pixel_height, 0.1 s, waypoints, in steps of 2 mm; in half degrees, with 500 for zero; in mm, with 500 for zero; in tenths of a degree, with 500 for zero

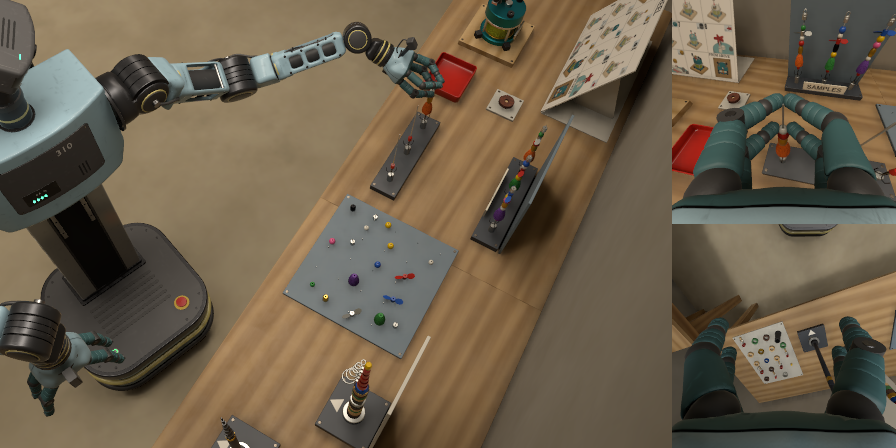R -373 1107 292, 0 100 0, 75 0 66, 112, tips 19 -66 131, 19 66 131, -19 66 131, -19 -66 131. L 296 1270 1051, 87 38 -31, -33 0 -94, 0, tips 19 6 130, 19 -7 130, -19 -13 132, -19 11 132. Base. Camera 2239, 4 88 46, 100 -5 0

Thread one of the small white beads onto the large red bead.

R077374566500500500500 L433085485500500499522t500512501i500488501m500493500r500509500 B500500500
